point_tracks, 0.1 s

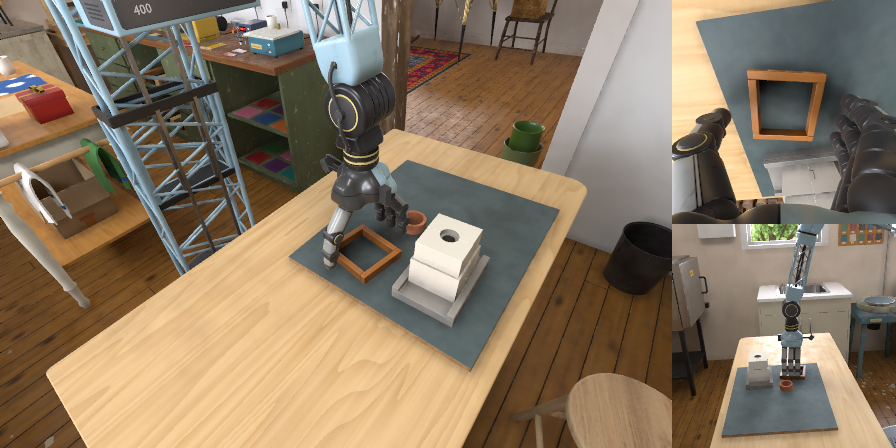R 54 28 708, 7 75 65, 76 -46 46, 145, tips 0 -85 176, 30 83 178, 0 83 178, -30 83 178. Base. Camera 550, -6 -76 -65
0: (360.9, 188.1, 0.630)
1: (330.7, 257.5, 0.670)
2: (389.9, 218.1, 0.746)
3: (0.000, -0.085, 0.176)
4: (0.030, 0.083, 0.178)
5: (0.000, 0.083, 0.178)
6: (-0.030, 0.083, 0.178)
base: (0.000, 0.000, 0.000)

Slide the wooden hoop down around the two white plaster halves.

0: (361.3, 195.5, 0.642)
1: (335.0, 260.9, 0.686)
2: (387.0, 225.8, 0.754)
3: (0.000, -0.074, 0.176)
4: (0.030, 0.073, 0.178)
5: (0.000, 0.073, 0.178)
6: (-0.030, 0.073, 0.178)
